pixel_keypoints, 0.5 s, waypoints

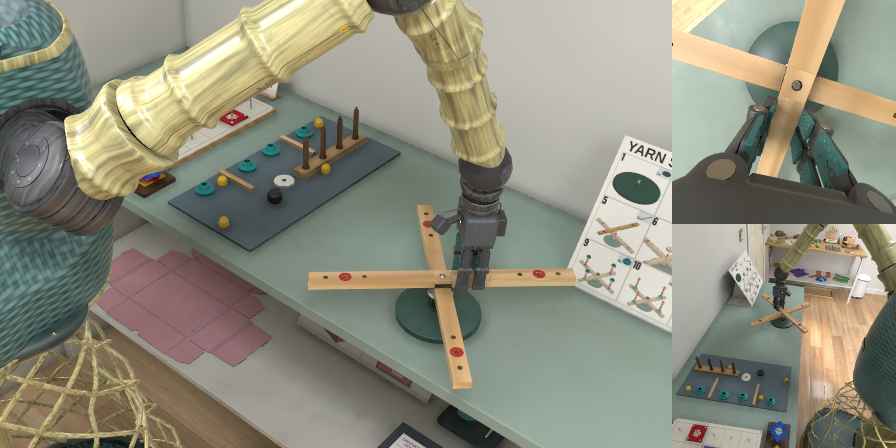R 238 88 1573, -3 80 60, -5 -60 80, 29. Base. Camera 1109, 2 -80 -60

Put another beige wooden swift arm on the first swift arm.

R638497503631581510629571495 B500500500
